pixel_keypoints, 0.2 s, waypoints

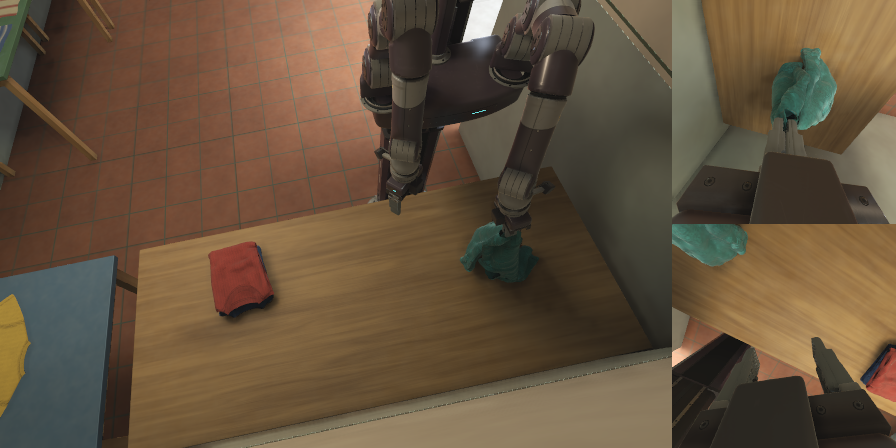R 190 -68 1006, 15 48 86, -63 72 -29, 70. L 466 17 965, 32 48 81, -18 -81 55, 5. Base. Camera 2073, -7 -43 -90

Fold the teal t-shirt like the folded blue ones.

R567424500 L682460454674499454677506457 B500500500
